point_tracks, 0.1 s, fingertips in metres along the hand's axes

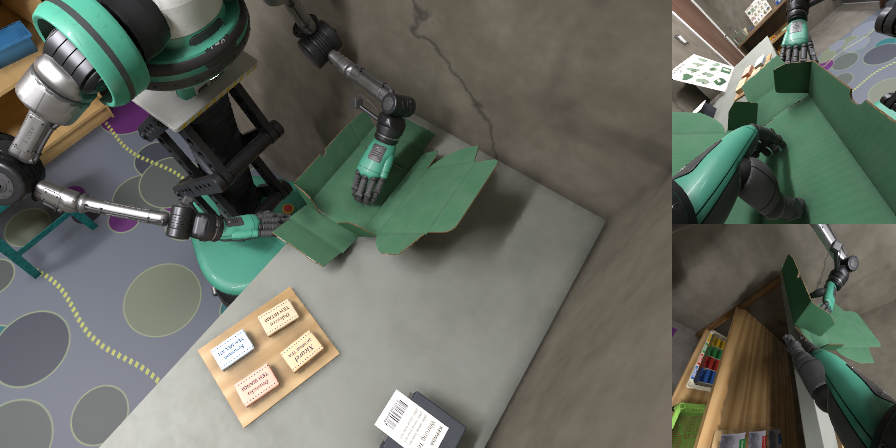R -186 54 1088, 35 63 70, 85 -53 5, 29, tips 56 104 74, 27 143 97, 5 152 103, -17 145 98, -40 123 85. L 79 -105 1124, 0 49 87, 50 -75 42, 76, tips 15 -2 124, 21 -92 126, 4 -93 125, -13 -94 121, -27 -95 107. Base. Camera 1755, 1 -48 -88
0: (236.8, 214.1, 1.004)
1: (252.6, 249.7, 1.086)
2: (269.1, 239.4, 1.089)
3 thumb: (0.056, 0.104, 0.074)
4 index: (0.027, 0.143, 0.097)
5 middle: (0.005, 0.152, 0.103)
6 ring: (-0.017, 0.145, 0.098)
7 little: (-0.040, 0.123, 0.085)
10: (368.5, 153.6, 1.020)
11: (374.0, 169.7, 1.145)
12: (356.7, 196.1, 1.104)
13 thumb: (0.015, -0.002, 0.124)
14 index: (0.021, -0.092, 0.126)
15 middle: (0.004, -0.093, 0.125)
16 ring: (-0.013, -0.094, 0.121)
17 little: (-0.027, -0.095, 0.107)
base: (0.000, 0.000, 0.000)

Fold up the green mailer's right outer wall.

0: (248.1, 220.4, 0.988)
1: (263.1, 255.7, 1.072)
2: (280.0, 245.4, 1.074)
4 index: (0.026, 0.142, 0.097)
5 middle: (0.004, 0.153, 0.101)
6 ring: (-0.018, 0.145, 0.097)
7 little: (-0.041, 0.123, 0.085)
10: (368.7, 157.3, 1.036)
11: (373.8, 172.5, 1.162)
12: (356.6, 198.8, 1.121)
13 thumb: (0.015, -0.001, 0.124)
14 index: (0.021, -0.093, 0.126)
